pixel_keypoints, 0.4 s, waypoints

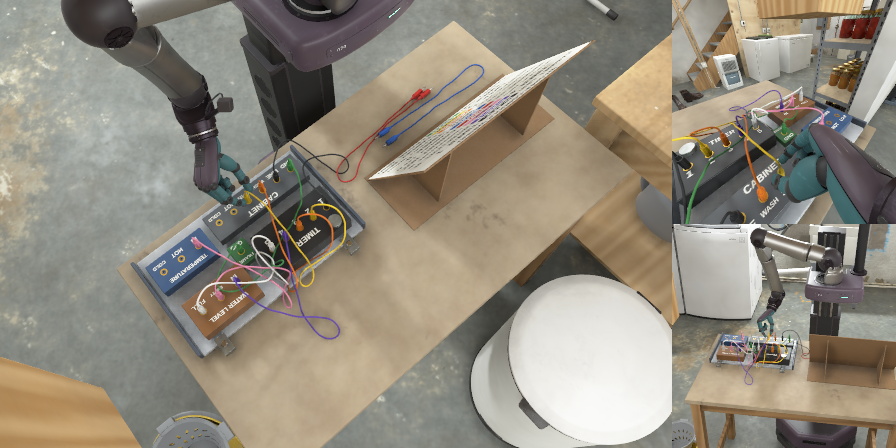R -189 -61 1215, 61 49 62, -34 87 -35, 8, tips 15 30 125, 15 63 126, 6 43 73, -10 40 64, -21 39 58. Base. Camera 1149, -5 -38 -92

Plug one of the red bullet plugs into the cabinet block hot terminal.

R364406500411444501404465499t500499500i500502500m500500500r500500501l500500501 B500500500
